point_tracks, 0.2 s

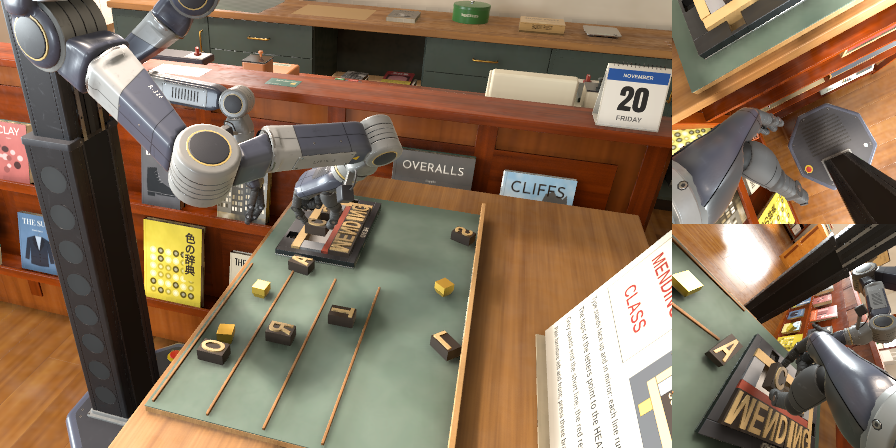R -38 -6 1134, 2 70 72, -95 -20 22, 23, tips 15 20 124, 15 72 125, 7 45 63, -10 43 56, -22 41 51. L -249 -46 1352, -59 73 35, -80 -59 -12, 96, tips 15 12 123, 21 -106 124, 4 -106 125, -13 -107 122, -28 -104 102. Base. Camera 645, 3 -86 -51
0: (312.6, 173.1, 1.048)
1: (326.3, 222.2, 1.129)
2: (305.2, 217.8, 1.139)
3: (0.015, 0.020, 0.124)
4: (0.015, 0.072, 0.125)
5: (0.007, 0.045, 0.063)
6: (-0.010, 0.043, 0.056)
7: (-0.022, 0.041, 0.051)
10: (255.6, 163.6, 1.310)
11: (207.1, 188.5, 1.345)
12: (248.3, 218.0, 1.359)
13: (0.015, 0.012, 0.123)
14: (0.021, -0.106, 0.124)
15: (0.004, -0.106, 0.125)
16: (-0.013, -0.107, 0.122)
17: (-0.028, -0.104, 0.102)
base: (0.000, 0.000, 0.000)

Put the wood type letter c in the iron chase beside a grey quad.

0: (313.4, 174.5, 1.054)
1: (322.7, 222.3, 1.137)
2: (309.0, 219.7, 1.142)
3: (0.015, 0.031, 0.122)
4: (0.016, 0.061, 0.123)
6: (-0.010, 0.044, 0.055)
7: (-0.021, 0.041, 0.052)
10: (255.5, 163.6, 1.310)
11: (206.9, 188.6, 1.345)
12: (248.2, 218.0, 1.359)
